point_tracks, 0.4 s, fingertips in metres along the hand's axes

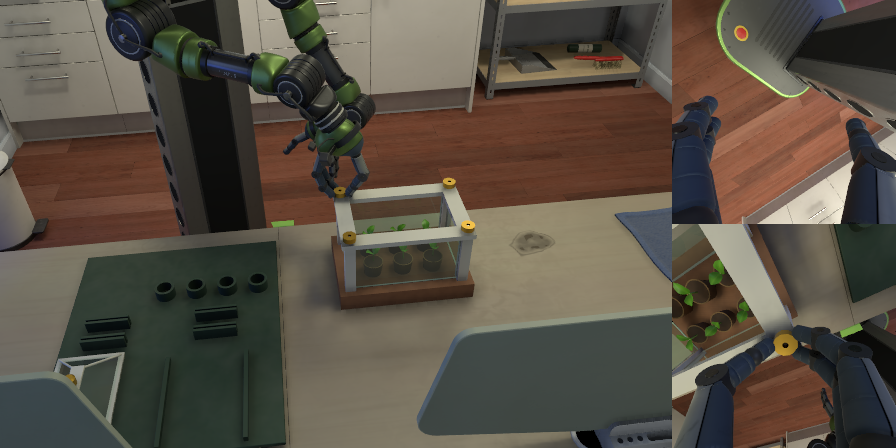R 9 -70 1219, 3 78 63, -97 -14 22, 16, tips 0 -17 145, 12 17 147, -12 15 147. L -71 -170 1700, -29 65 70, -87 -48 9, 126, tips 0 75 145, 12 -74 147, -12 -74 147. Base. Camera 1640, -3 -78 -63
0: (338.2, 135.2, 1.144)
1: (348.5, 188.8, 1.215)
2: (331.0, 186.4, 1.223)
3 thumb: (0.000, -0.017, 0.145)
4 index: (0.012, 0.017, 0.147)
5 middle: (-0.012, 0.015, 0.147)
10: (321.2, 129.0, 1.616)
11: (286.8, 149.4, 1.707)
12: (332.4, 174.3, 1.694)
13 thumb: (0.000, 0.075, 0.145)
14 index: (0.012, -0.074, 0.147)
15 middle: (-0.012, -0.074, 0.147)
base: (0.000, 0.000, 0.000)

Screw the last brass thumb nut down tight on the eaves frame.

0: (338.0, 134.1, 1.142)
1: (350.5, 184.7, 1.222)
2: (328.4, 188.6, 1.213)
3 thumb: (0.000, -0.023, 0.146)
4 index: (0.012, 0.022, 0.147)
5 middle: (-0.012, 0.021, 0.147)
